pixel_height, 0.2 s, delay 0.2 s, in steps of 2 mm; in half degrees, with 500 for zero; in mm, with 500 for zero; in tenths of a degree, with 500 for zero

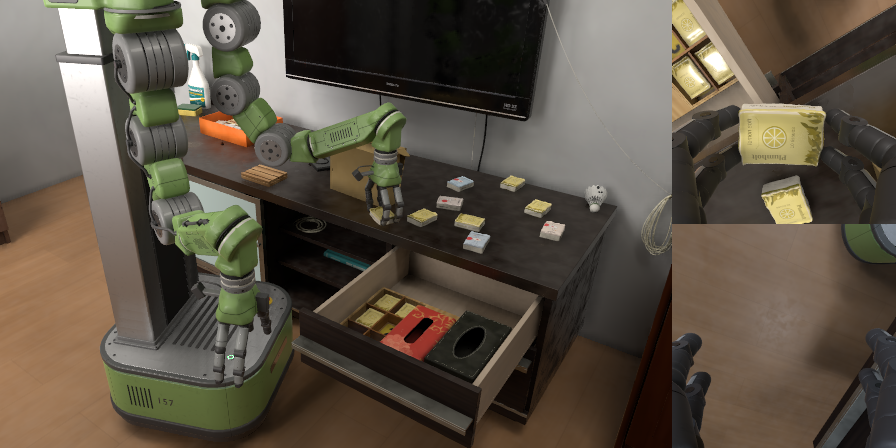R -170 726 854, 0 100 0, 24 0 97, 126, tips 18 -74 147, 18 74 147, -18 74 147, -18 -74 147. L 125 714 1399, 0 100 1, -37 -1 93, 66, tips 18 40 147, 18 -41 147, -18 -41 147, -18 41 147. Base. Camera 1271, 0 47 88, 100 0 0

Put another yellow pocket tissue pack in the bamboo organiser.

R244350272 L387234266499562500498t500499500i500501500m500501500r500499500
